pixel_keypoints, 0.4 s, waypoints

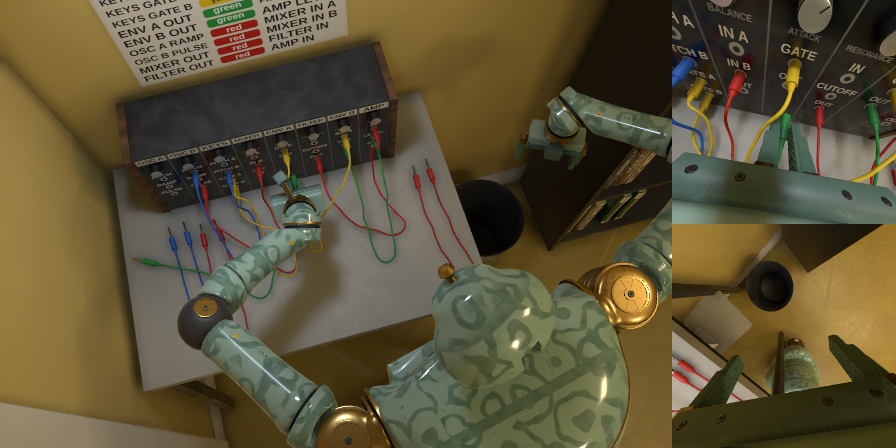R 476 -150 1427, 6 36 93, 97 20 -14, 110. L -93 -88 1428, -12 -46 88, 97 -24 1, 12. Base. Camera 2227, -6 -36 -93

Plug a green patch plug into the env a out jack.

R720362500 L461474500461439500453442500
